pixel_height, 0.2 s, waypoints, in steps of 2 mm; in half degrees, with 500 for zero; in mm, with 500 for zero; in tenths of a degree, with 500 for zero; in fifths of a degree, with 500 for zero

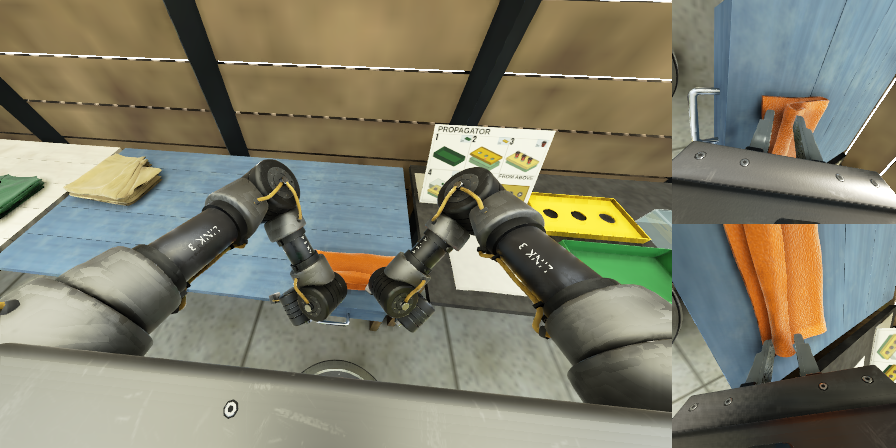R 180 674 282, 6 80 60, 6 -60 80, 29. L -69 675 295, 6 80 60, 6 -60 80, 28. Base. Head 5 52. Camera 1512, 0 79 62, 100 0 0

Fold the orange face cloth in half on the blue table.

R393287425484500502500 L312283425484500502500 B500500500
